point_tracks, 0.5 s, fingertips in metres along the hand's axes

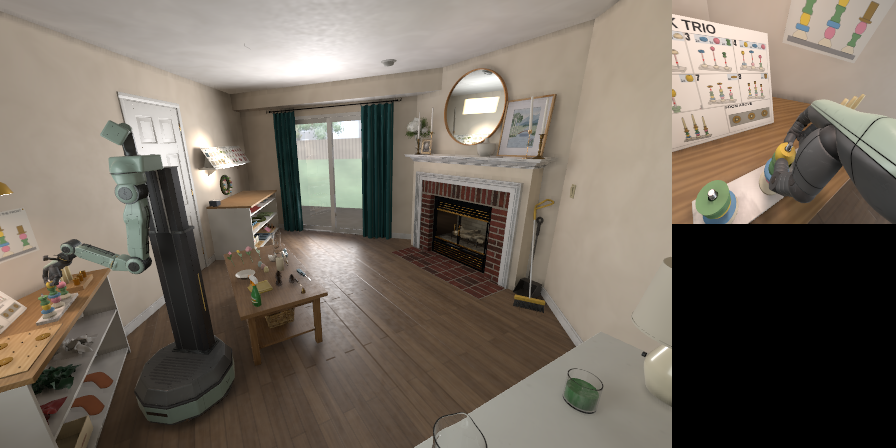R -1577 341 1546, -10 99 -2, -91 -9 40, 14, tips 23 33 129, 23 78 131, 8 54 76, -13 52 68. Base. Camera 853, -4 -96 -29
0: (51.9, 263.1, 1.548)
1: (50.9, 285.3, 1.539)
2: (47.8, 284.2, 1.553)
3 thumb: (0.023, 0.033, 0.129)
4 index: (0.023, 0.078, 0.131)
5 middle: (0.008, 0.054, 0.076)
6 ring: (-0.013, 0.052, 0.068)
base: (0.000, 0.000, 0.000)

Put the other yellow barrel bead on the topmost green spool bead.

0: (52.0, 263.2, 1.548)
1: (51.4, 285.5, 1.537)
2: (47.3, 284.1, 1.555)
3 thumb: (0.023, 0.025, 0.130)
4 index: (0.022, 0.086, 0.130)
5 middle: (0.008, 0.053, 0.080)
6 ring: (-0.013, 0.050, 0.071)
